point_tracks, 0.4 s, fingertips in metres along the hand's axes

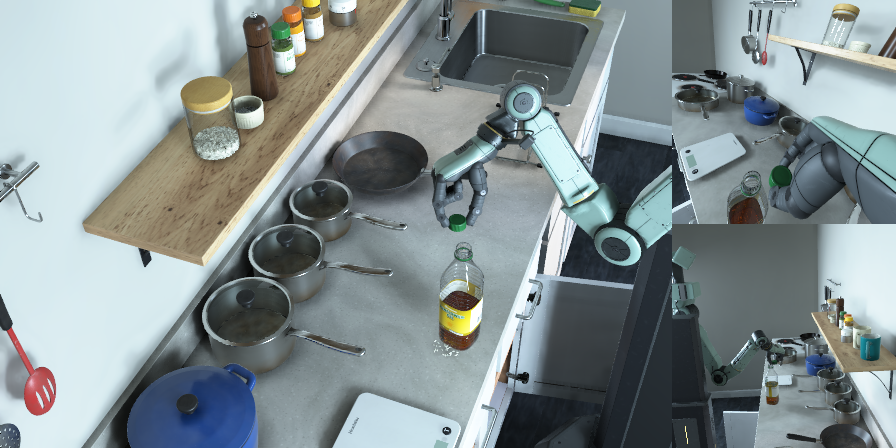R 242 -11 1656, 3 94 35, -100 5 -5, 17, tips 19 30 148, 20 80 150, 8 54 76, -13 51 68. Camera 1429, -6 -74 -67
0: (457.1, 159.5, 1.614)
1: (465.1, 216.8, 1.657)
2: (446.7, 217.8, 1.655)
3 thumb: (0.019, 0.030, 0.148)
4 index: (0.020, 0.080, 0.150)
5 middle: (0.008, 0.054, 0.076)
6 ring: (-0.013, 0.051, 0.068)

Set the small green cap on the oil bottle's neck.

0: (457.8, 161.4, 1.609)
1: (462.4, 219.2, 1.651)
2: (451.4, 219.8, 1.650)
3 thumb: (0.020, 0.042, 0.146)
4 index: (0.022, 0.067, 0.147)
5 middle: (0.008, 0.053, 0.076)
